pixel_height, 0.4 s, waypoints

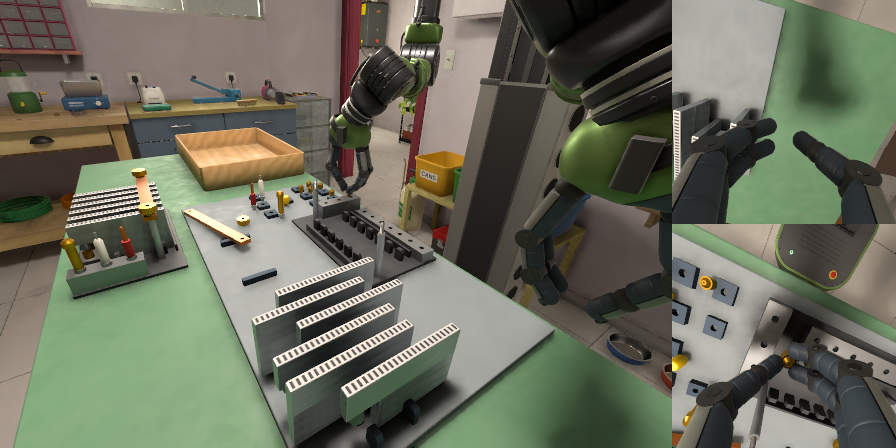R 32 254 656, 1 100 -1, 89 -1 -46, 4, tips 0 -9 145, 12 12 146, -12 11 146. L 205 169 202, 0 100 0, 66 0 -75, 16, tips 0 17 145, 12 -16 146, -12 -16 146. Base. Camera 348, 1 47 88, 100 -2 0

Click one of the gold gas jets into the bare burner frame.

R363196075499500498496t500507497i500494498m500495498 L576292178500500500501t500500500i500500500m500500500 B500500500
